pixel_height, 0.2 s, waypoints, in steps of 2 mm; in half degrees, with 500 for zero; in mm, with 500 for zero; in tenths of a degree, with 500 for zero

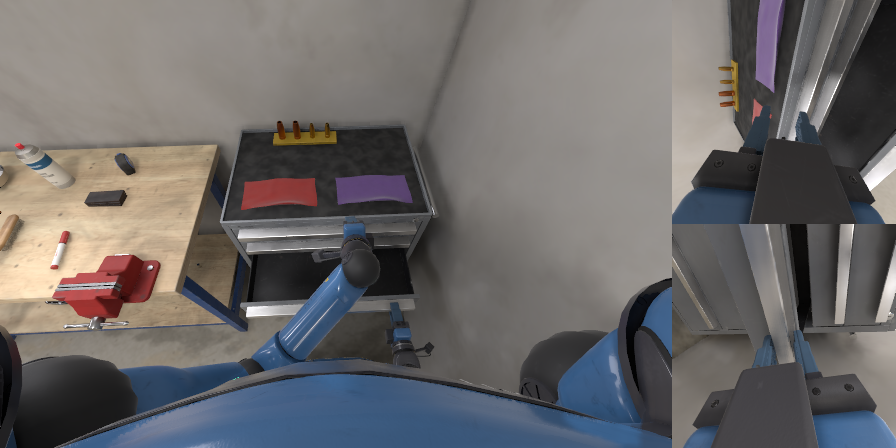R 202 926 246, -4 29 96, -1 -96 29, 28. L 40 613 385, -4 60 80, 3 80 -60, 38. Base. Camera 1657, 0 84 54, 100 0 0

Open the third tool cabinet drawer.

R395321365499500500472 L349227522500500500500 B500500500
